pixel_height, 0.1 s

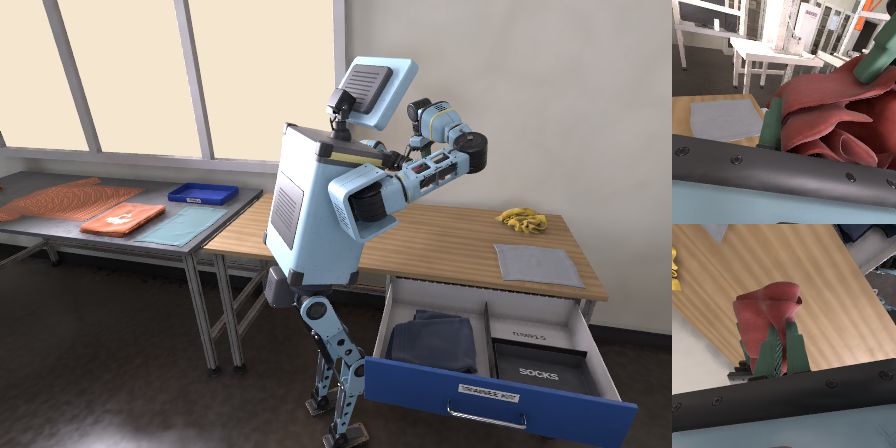R 336 447 1418, 22 97 7, -67 20 -71, 7. L 381 506 1473, 71 5 -70, -70 0 -71, 7. Base. Camera 1031, -1 44 90, 100 3 0

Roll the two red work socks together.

R426164580500500501511 L434173524500500500499 B500500500
